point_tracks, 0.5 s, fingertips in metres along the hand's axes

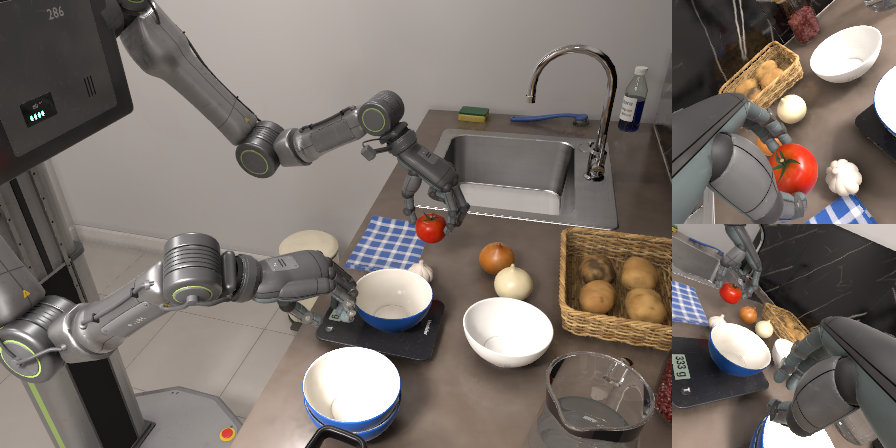R -17 137 873, 38 69 62, 82 -56 12, 21, tips 18 36 148, 25 75 149, 4 75 149, -15 76 145, -33 78 130. L 198 -6 1150, 7 85 53, -89 -19 42, 60, tips 18 -17 148, 28 -95 149, 7 -95 149, -12 -50 70, -26 -48 64. Camera 736, -6 -85 -52
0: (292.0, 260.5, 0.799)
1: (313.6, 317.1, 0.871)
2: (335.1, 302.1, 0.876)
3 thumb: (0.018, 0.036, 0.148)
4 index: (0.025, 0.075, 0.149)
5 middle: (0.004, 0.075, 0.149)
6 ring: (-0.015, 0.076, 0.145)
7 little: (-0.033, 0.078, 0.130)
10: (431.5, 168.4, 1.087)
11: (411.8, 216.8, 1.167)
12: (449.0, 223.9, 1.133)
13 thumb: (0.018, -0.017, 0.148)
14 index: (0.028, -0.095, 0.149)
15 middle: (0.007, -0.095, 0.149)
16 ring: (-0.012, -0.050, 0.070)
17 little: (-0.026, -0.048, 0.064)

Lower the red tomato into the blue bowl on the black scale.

0: (259.5, 286.6, 0.727)
1: (278.3, 352.0, 0.792)
2: (305.2, 341.7, 0.792)
3 thumb: (0.017, 0.036, 0.148)
4 index: (0.025, 0.076, 0.149)
5 middle: (0.004, 0.076, 0.149)
10: (403.0, 190.2, 0.977)
11: (388.5, 240.5, 1.060)
12: (417.4, 252.2, 1.021)
13 thumb: (0.019, -0.022, 0.148)
14 index: (0.028, -0.092, 0.149)
15 middle: (0.007, -0.092, 0.148)
16 ring: (-0.013, -0.049, 0.070)
17 little: (-0.025, -0.048, 0.064)
